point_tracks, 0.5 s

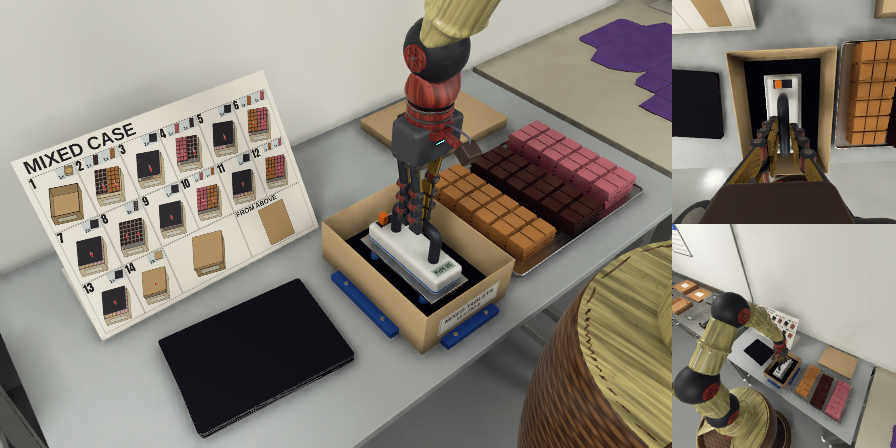R 127 -16 930, 1 73 69, 80 -42 43, 17. Base. Camera 778, -1 -72 -69
0: (423.8, 150.2, 0.847)
1: (407.8, 217.7, 0.922)
2: (425.4, 207.9, 0.938)
base: (0.000, 0.000, 0.000)

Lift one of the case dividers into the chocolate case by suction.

0: (423.9, 150.7, 0.847)
1: (404.3, 220.2, 0.918)
2: (429.2, 206.4, 0.941)
